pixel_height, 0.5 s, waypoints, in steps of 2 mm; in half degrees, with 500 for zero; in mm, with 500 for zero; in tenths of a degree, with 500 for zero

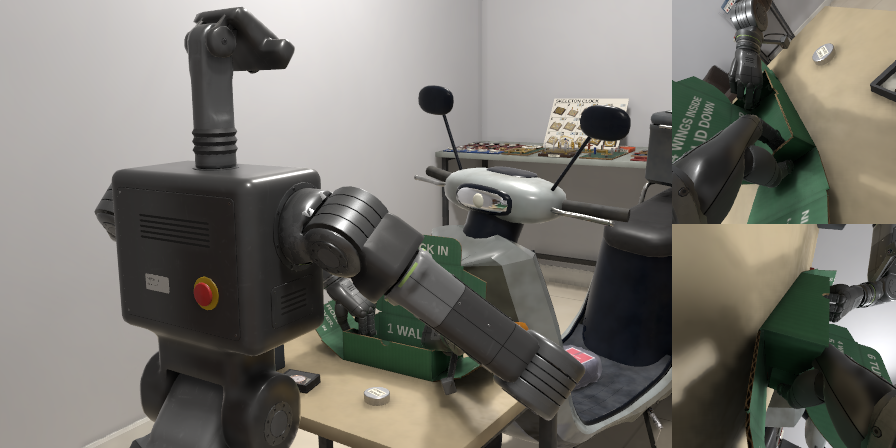R 219 599 1444, 50 53 69, -80 0 59, 0, tips 11 40 123, 23 52 125, 6 51 124, -10 43 56, -22 42 51. L 18 604 1516, 5 100 7, -82 0 57, 0, tips 14 -38 123, 21 -52 124, 7 -52 125, -10 -43 56, -22 -42 51. Base. Camera 1407, -1 22 98, 100 4 0

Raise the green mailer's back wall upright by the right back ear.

R453354399498500501500t510537479i495481490m498482489r500500500l500500500 L356340404500500500522t501510501i501488500m499487500r500502504l500501504 B500500500
